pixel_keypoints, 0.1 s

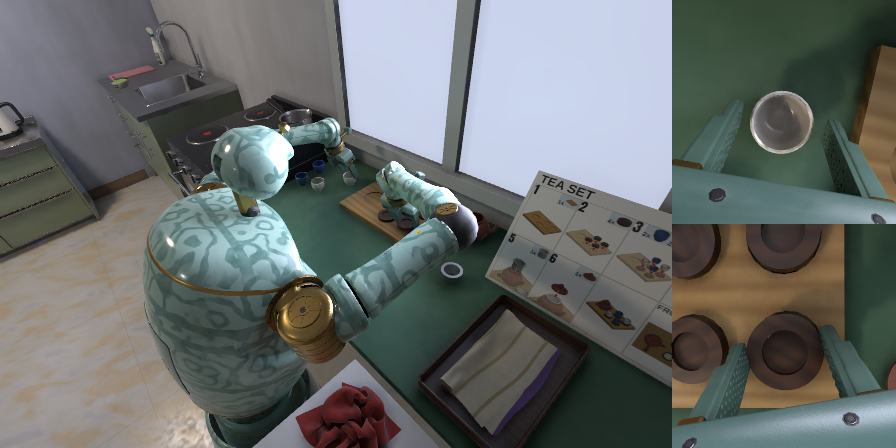R 221 -9 1058, 33 53 78, 75 35 -56, 58. L 50 -201 1305, 39 56 73, 60 44 -66, 66. Base. Camera 1519, -12 -76 -64

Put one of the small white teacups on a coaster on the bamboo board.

R562463503560491500578502505 L501392507520430507506419507 B500500500
